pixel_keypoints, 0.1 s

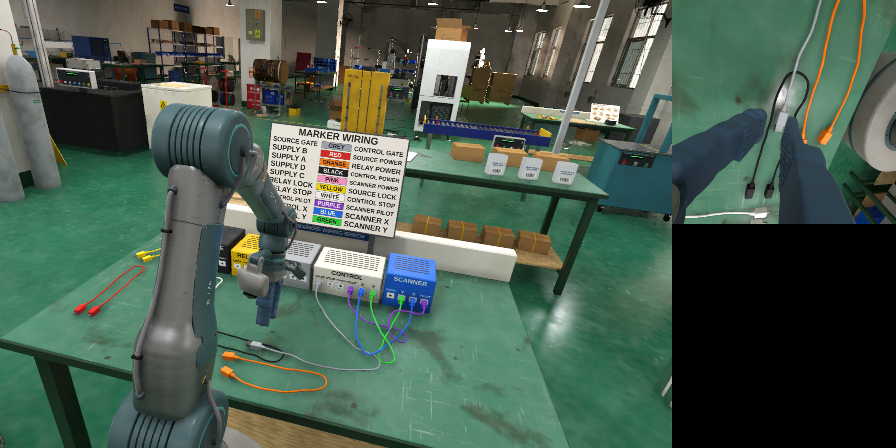R -176 233 912, -15 98 15, -23 12 -97, 21. Base. Camera 1481, 8 -91 -41

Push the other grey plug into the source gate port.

R432573498430638498423648498 B500500500
